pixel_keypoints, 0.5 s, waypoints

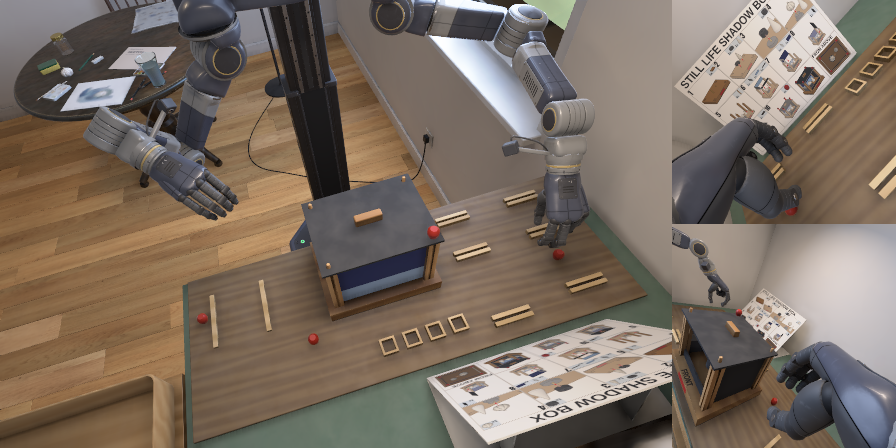R -225 -49 754, 52 52 68, 68 23 -70, 32, tips 15 23 124, 21 70 126, 4 70 125, -13 71 122, -28 72 109. L 445 14 806, 11 58 80, -1 -81 59, 38, tips 15 -20 124, 24 -73 125, 6 -73 125, -10 -40 66, -21 -39 60. Base. Camera 1708, -12 -58 -80

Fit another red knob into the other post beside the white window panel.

R341406500384459497394465503t500499500m500499500r500500500l500499500 L747482591722516576730543584t500500500i500501500m500500500r500500500l500500500 B500500500
